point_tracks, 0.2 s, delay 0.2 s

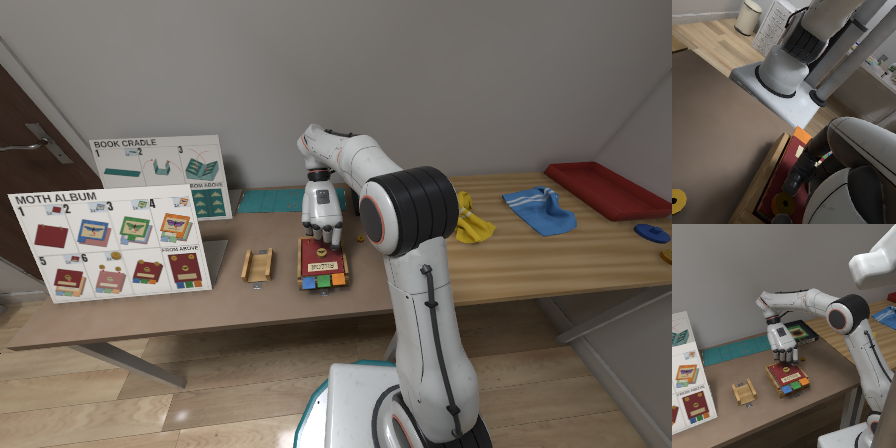R -14 52 710, 1 71 71, 14 70 -70, 10, tips 22 45 154, 25 89 156, 9 63 90, -14 59 81, -32 59 73. Base. Camera 594, 0 -71 -70
0: (329.6, 211.2, 0.625)
1: (330.0, 235.8, 0.721)
2: (331.1, 242.8, 0.700)
3: (0.022, 0.045, 0.154)
4: (0.025, 0.089, 0.156)
5: (0.009, 0.063, 0.090)
6: (-0.014, 0.059, 0.081)
7: (-0.032, 0.059, 0.073)
base: (0.000, 0.000, 0.000)

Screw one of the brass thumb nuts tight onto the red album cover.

0: (330.2, 212.2, 0.623)
1: (326.5, 238.0, 0.715)
2: (335.2, 242.4, 0.702)
3: (0.023, 0.043, 0.155)
4: (0.025, 0.091, 0.156)
7: (-0.030, 0.059, 0.072)
